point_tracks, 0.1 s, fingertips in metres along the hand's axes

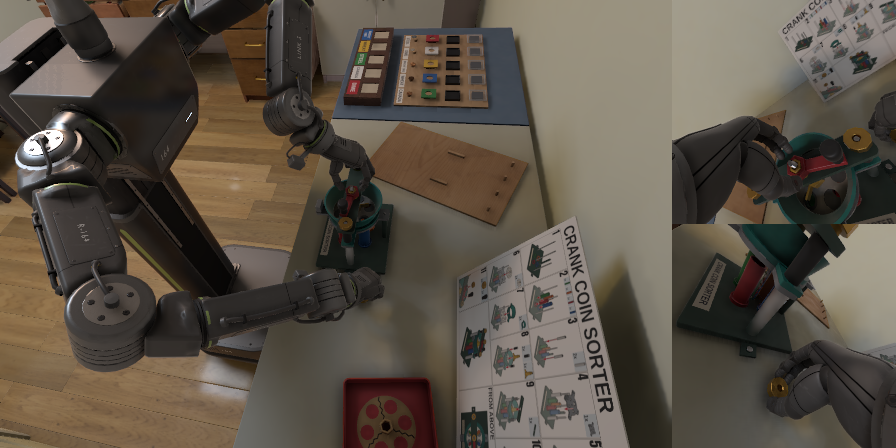R 56 152 780, 11 59 80, 71 -61 35, 23, tips 13 21 105, 20 57 106, 5 57 106, -8 33 55, -18 33 49. L 33 -81 748, 10 61 78, -99 8 6, 29, tips 13 -17 104, 20 -59 105, 6 -59 105, -8 -35 47, -18 -35 43. Base. Camera 1556, -10 -59 -80
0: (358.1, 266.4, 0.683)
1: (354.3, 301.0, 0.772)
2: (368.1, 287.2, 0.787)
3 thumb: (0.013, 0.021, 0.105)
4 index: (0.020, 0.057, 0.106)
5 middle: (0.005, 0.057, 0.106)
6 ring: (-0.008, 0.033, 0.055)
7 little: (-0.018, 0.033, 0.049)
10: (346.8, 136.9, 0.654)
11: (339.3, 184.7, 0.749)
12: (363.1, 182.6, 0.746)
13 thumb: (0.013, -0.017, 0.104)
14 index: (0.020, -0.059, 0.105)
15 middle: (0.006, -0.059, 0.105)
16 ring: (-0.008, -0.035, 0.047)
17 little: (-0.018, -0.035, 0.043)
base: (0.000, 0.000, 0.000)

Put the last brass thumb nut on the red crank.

0: (357.9, 266.7, 0.685)
1: (356.8, 298.6, 0.776)
2: (365.4, 290.0, 0.785)
3 thumb: (0.014, 0.028, 0.102)
4 index: (0.019, 0.050, 0.104)
5 middle: (0.005, 0.050, 0.104)
6 ring: (-0.008, 0.033, 0.053)
10: (344.9, 119.8, 0.656)
11: (332.8, 169.4, 0.753)
12: (366.1, 167.6, 0.746)
13 thumb: (0.013, -0.008, 0.104)
14 index: (0.020, -0.071, 0.105)
15 middle: (0.006, -0.070, 0.105)
16 ring: (-0.008, -0.034, 0.052)
17 little: (-0.018, -0.034, 0.046)
